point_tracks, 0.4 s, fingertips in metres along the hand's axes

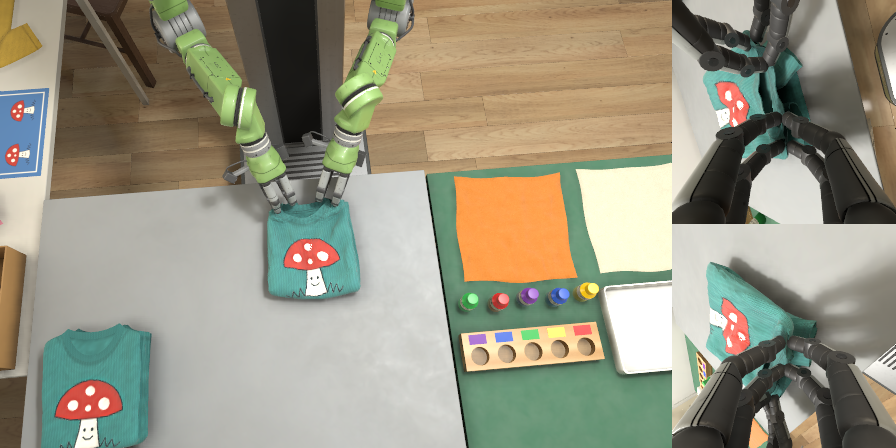R -119 -47 1196, 28 72 63, -42 -50 76, 0, tips 19 -4 147, 18 12 147, -18 5 148, -18 -5 147. L -15 -61 1201, -24 76 60, 22 -56 80, 0, tips 18 4 148, 18 -10 147, -18 -5 147, -18 11 146. Base. Camera 1179, 0 -32 -95
0: (262.4, 159.7, 1.120)
1: (283.7, 204.2, 1.189)
2: (280.6, 200.0, 1.204)
3 thumb: (0.019, -0.004, 0.147)
4 index: (0.018, 0.012, 0.147)
5 middle: (-0.018, 0.005, 0.148)
6 ring: (-0.018, -0.005, 0.147)
10: (341.6, 151.1, 1.129)
11: (329.3, 193.8, 1.209)
12: (327.2, 198.3, 1.193)
13 thumb: (0.018, 0.004, 0.148)
14 index: (0.018, -0.010, 0.147)
15 middle: (-0.018, -0.005, 0.147)
16 ring: (-0.018, 0.011, 0.146)
base: (0.000, 0.000, 0.000)

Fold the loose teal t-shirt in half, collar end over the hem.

0: (264.7, 159.2, 1.147)
1: (285.5, 203.6, 1.212)
2: (282.4, 199.8, 1.228)
3 thumb: (0.019, 0.013, 0.138)
4 index: (0.018, -0.013, 0.135)
5 middle: (-0.018, -0.019, 0.133)
6 ring: (-0.018, 0.020, 0.133)
10: (342.2, 149.0, 1.157)
11: (330.3, 191.9, 1.234)
12: (328.2, 196.1, 1.218)
13 thumb: (0.018, -0.015, 0.138)
14 index: (0.018, 0.016, 0.135)
15 middle: (-0.018, 0.016, 0.135)
16 ring: (-0.018, -0.012, 0.135)
